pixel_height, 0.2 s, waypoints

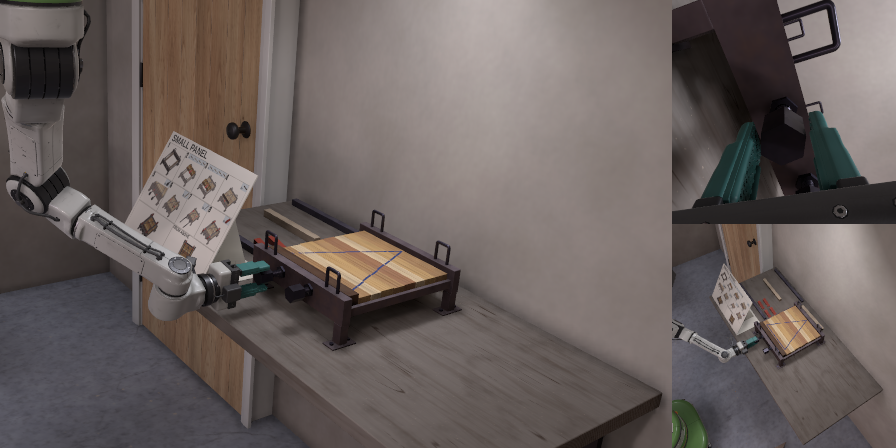R -102 756 1652, 79 0 62, 7 -99 -9, 42. Base. Camera 842, 3 35 94, 100 -8 0

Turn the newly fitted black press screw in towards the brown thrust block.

R260276086453500462500 B500500500
